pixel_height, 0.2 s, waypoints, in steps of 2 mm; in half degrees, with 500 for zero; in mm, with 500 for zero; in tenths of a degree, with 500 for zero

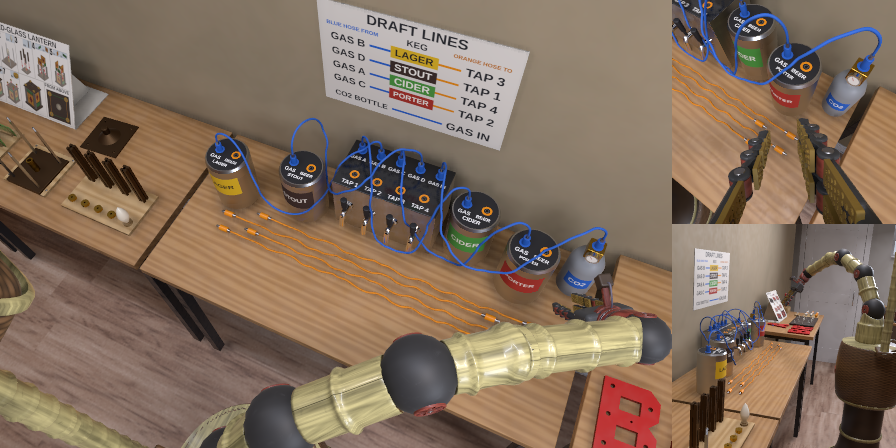R 439 1130 475, -7 83 56, 99 -2 16, 32. Base. Camera 2242, -5 85 53, 100 6 0

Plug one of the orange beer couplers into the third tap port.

R553313552473477494500 B500500500
